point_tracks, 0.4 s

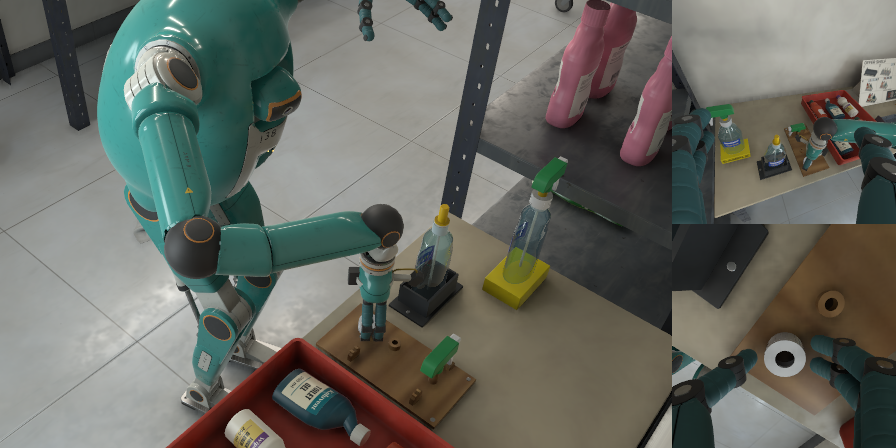R 61 175 1383, -5 73 68, 4 68 -73, 49, tips 0 -34 146, 12 32 147, -12 32 147. L 115 -327 1249, 41 87 -28, -86 27 -43, 126, tips 0 75 145, 12 -74 147, -12 -74 147. Base. Camera 1090, 6 -74 -68
0: (374.1, 273.8, 1.301)
1: (367.0, 304.7, 1.408)
2: (369.7, 333.9, 1.358)
3: (0.000, -0.034, 0.146)
4: (0.012, 0.032, 0.147)
5: (-0.012, 0.032, 0.147)
10: (373.9, -32.1, 1.282)
11: (367.5, 31.4, 1.217)
12: (440.5, 17.6, 1.280)
13: (0.000, 0.075, 0.145)
14: (0.012, -0.074, 0.147)
15: (-0.012, -0.074, 0.147)
base: (0.000, 0.000, 0.000)

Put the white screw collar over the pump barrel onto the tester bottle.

0: (374.0, 274.0, 1.302)
1: (367.1, 307.1, 1.404)
2: (369.4, 331.8, 1.362)
3: (0.000, -0.029, 0.146)
4: (0.012, 0.027, 0.147)
5: (-0.012, 0.027, 0.147)
